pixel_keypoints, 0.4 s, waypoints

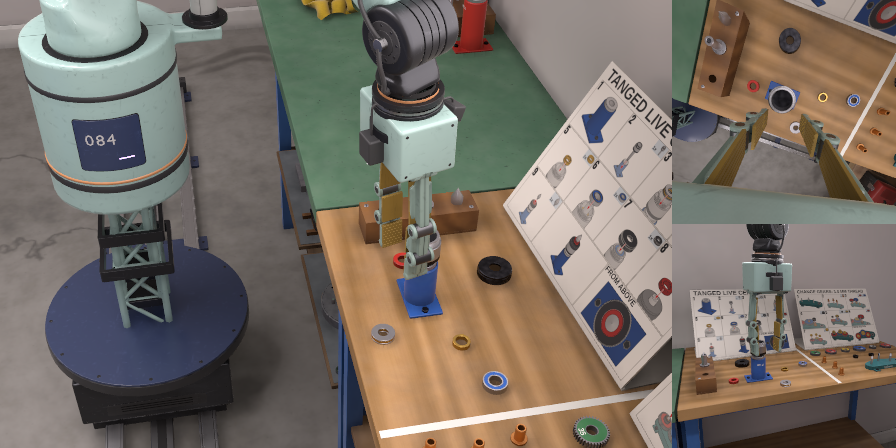R 95 32 1249, 2 77 64, 40 58 -71, 64. Camera 940, 0 -77 -63

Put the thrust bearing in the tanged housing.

R492492481525550479534603481
